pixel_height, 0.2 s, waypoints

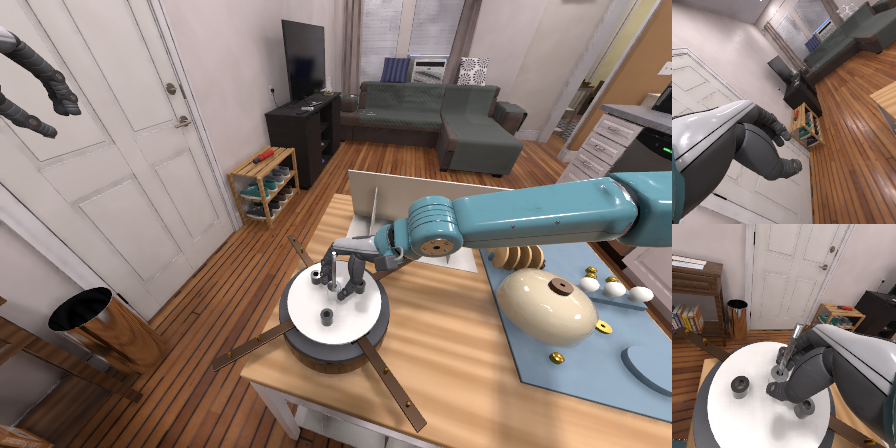R -2 374 268, -34 90 -27, -61 1 79, 30, tips 15 24 125, 21 69 126, 4 69 125. L -387 78 333, -1 94 34, 5 34 -94, 33, tips 15 -23 124, 21 -71 125, 4 -71 125. Base. Head 0 39. Camera 542, 0 63 78, 100 0 0

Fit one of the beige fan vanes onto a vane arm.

R333284167501473500499t500501500i500499500m500500500 L054115463500500500499t500501500i500500500m500500500 E500500
